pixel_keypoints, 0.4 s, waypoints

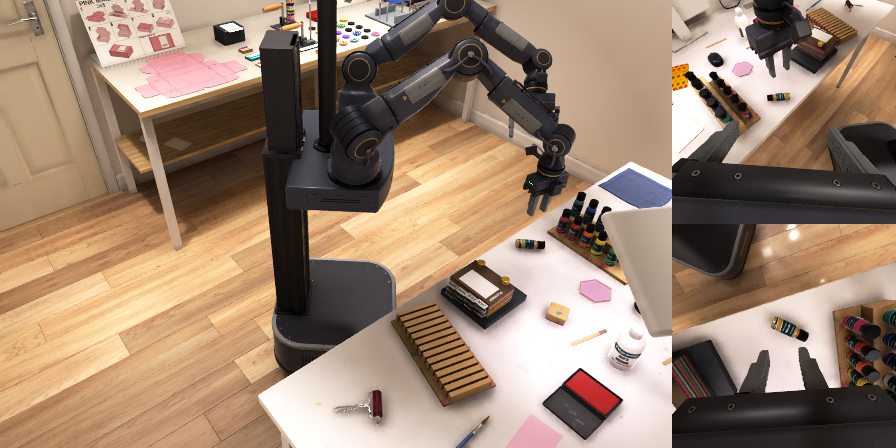R 569 -42 1500, -1 77 64, 90 -27 33, 36. L 592 -272 1598, -10 99 -11, -97 -8 24, 110. Base. Camera 1826, 0 -77 -64

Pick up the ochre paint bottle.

R710423500691479500706472500 L696307500 B494504583
